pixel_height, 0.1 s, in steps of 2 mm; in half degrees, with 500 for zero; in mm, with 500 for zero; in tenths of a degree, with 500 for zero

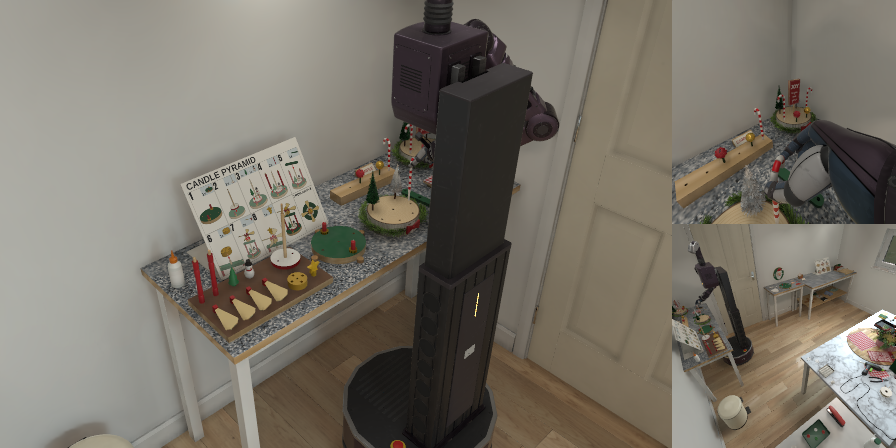R 234 972 1756, -60 76 27, 40 -1 92, 19, tips 13 17 105, 12 60 105, 6 37 56, -8 35 49, -18 34 45. Base. Camera 1949, -1 57 82, 100 1 0

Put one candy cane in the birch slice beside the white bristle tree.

R414162487500500500485t500506499i501494499m500500500r500500500l501500501 B500500500
